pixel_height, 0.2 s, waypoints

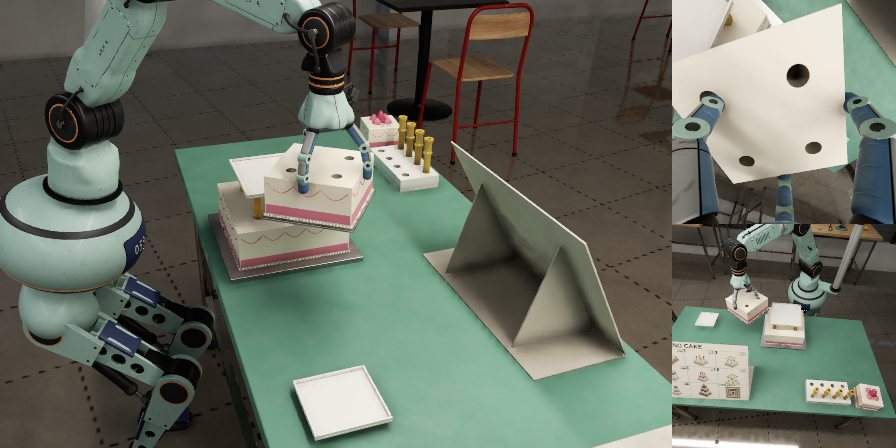R -11 504 1077, 0 100 -1, 47 -1 -88, 130, tips 0 -75 148, 63 37 148, -62 37 147. Base. Camera 779, 1 50 87, 100 -1 0

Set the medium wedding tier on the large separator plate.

R315151293501483500485t500527503i460478500m540476499 B500500500
